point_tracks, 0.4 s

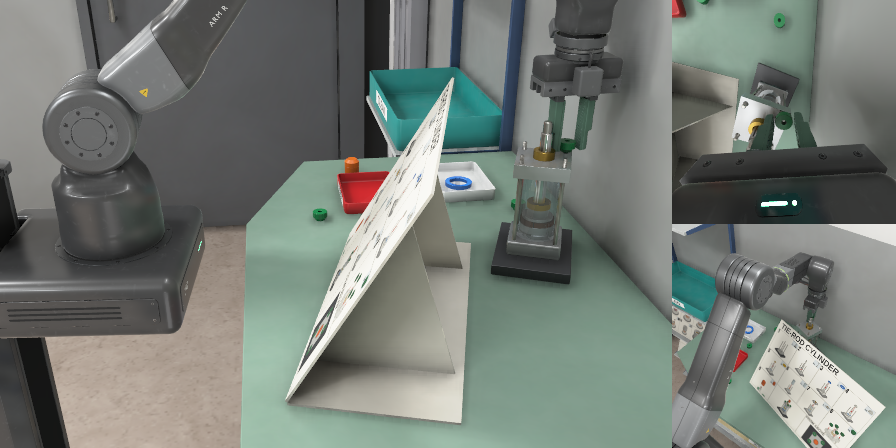R 332 -119 1040, 2 90 43, 99 -8 13, 28. Base. Camera 531, -2 -90 -44
0: (577.3, 56.1, 0.988)
1: (550.6, 141.0, 1.037)
2: (582.4, 138.8, 1.044)
base: (0.000, 0.000, 0.000)

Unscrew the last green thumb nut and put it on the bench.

0: (577.4, 56.2, 0.988)
1: (565.0, 142.1, 1.032)
2: (567.5, 137.7, 1.049)
